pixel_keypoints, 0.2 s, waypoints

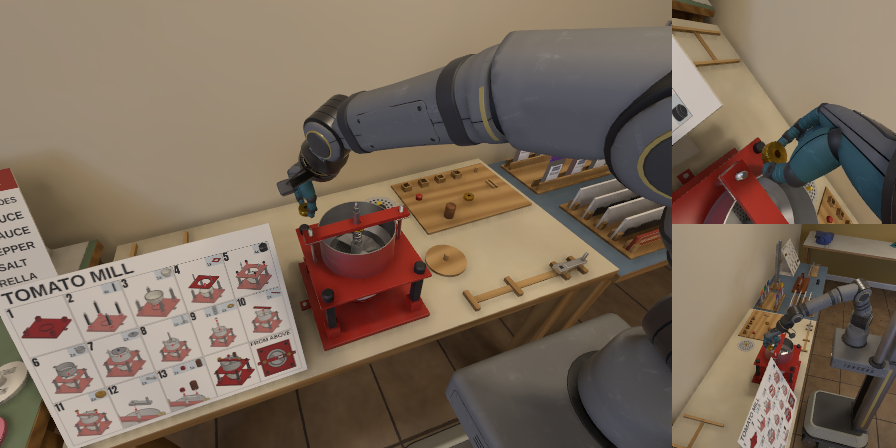R -55 -32 583, 5 74 67, -51 -55 66, 13, tips 13 21 104, 13 55 105, 5 38 53. Base. Camera 1409, -6 -73 -68

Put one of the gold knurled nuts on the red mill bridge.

R461397456473491470468482455t501512497i502489497m500500501
